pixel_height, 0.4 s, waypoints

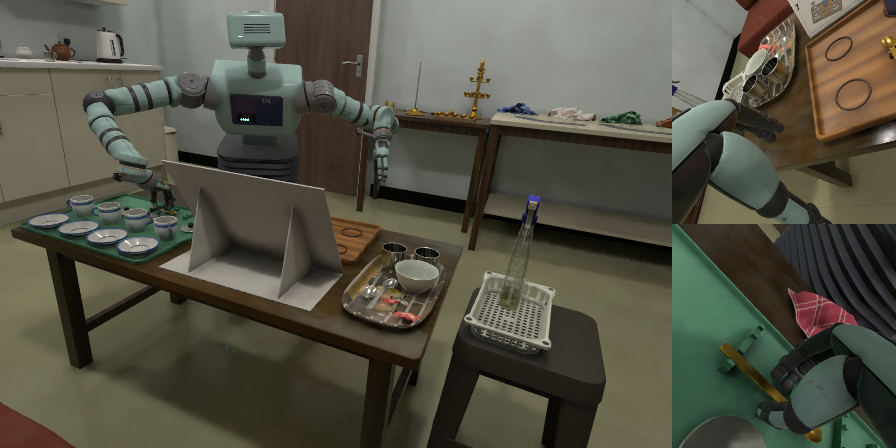R -543 477 1280, 2 100 5, 41 -5 91, 22, tips 13 22 104, 18 56 105, 4 57 105. L 164 332 1350, 0 100 0, -11 0 99, 81, tips 13 11 103, 18 -89 104, 3 -89 105. Base. Camera 497, 2 36 93, 100 -6 0

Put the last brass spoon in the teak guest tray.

R162208022499500500494t500505500i500497500m500496500 L378173165t500499500i500501500m500500500 B500500500
